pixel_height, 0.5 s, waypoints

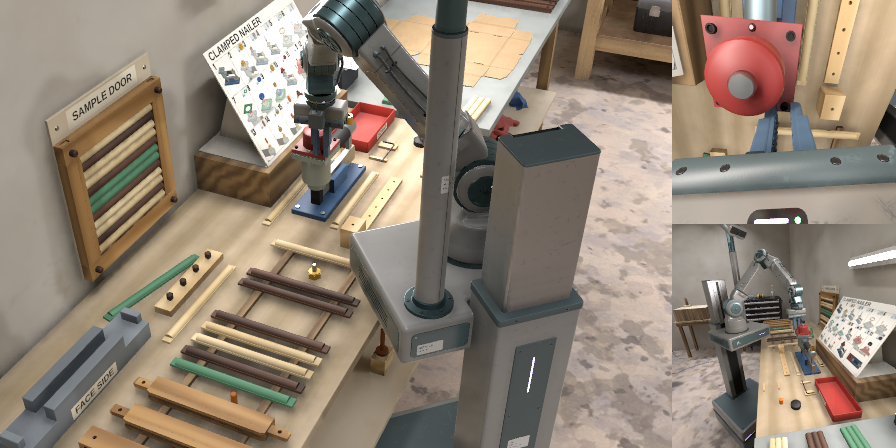R -38 987 1621, 0 100 0, 97 0 -25, 13. Base. Camera 1179, 0 59 81, 100 1 0

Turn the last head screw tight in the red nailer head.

R323148192500372500500 B500500500
